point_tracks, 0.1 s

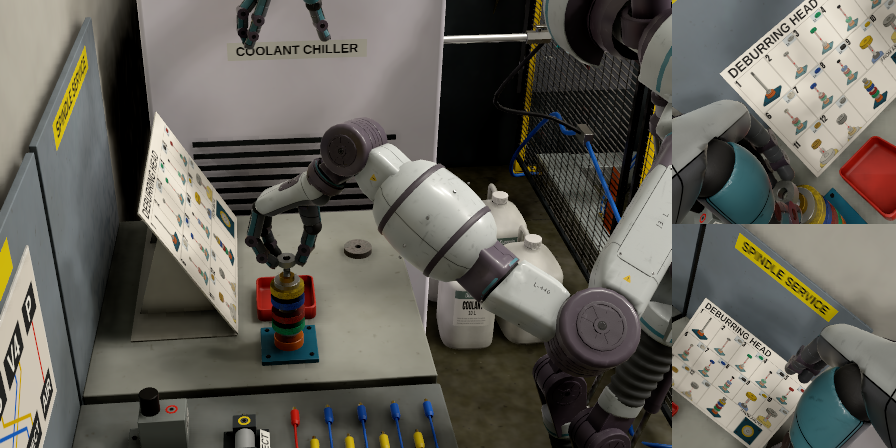R -92 -350 1734, 0 86 51, -97 12 -21, 119, tips 21 -14 152, 30 130 154, 6 130 155. L -83 50 1569, 0 86 51, 98 10 -16, 23, tips 21 -35 153, 30 -78 154, 5 -78 155. Camera 1033, 0 -86 -51
0: (283.9, -29.7, 1.674)
1: (321.9, 31.9, 1.749)
2: (248.5, 37.7, 1.720)
3: (0.021, -0.014, 0.152)
4: (0.030, 0.130, 0.154)
5: (0.006, 0.130, 0.155)
10: (284.0, 190.1, 1.508)
11: (298.2, 254.1, 1.565)
12: (273.2, 251.4, 1.572)
13: (0.021, -0.035, 0.153)
14: (0.030, -0.078, 0.154)
15: (0.005, -0.078, 0.155)

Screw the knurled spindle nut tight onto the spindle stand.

0: (284.0, -29.8, 1.674)
1: (322.0, 31.9, 1.749)
2: (248.6, 37.6, 1.720)
10: (284.1, 192.2, 1.510)
11: (294.0, 255.6, 1.569)
12: (277.5, 253.8, 1.573)
13: (0.022, -0.047, 0.151)
14: (0.030, -0.072, 0.152)
15: (0.006, -0.072, 0.153)
